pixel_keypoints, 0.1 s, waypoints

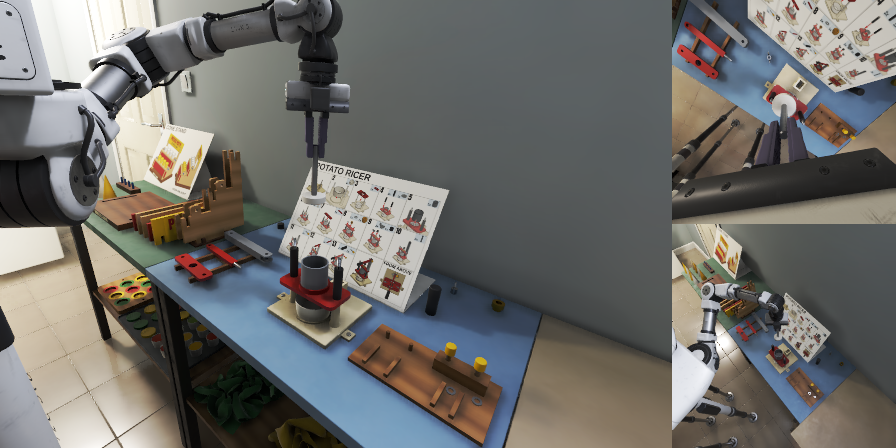R -40 -141 609, -6 92 39, 98 -2 20, 11. Base. Camera 456, 6 -92 -38

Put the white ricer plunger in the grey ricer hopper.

R482347472474447475484446472 B500500500
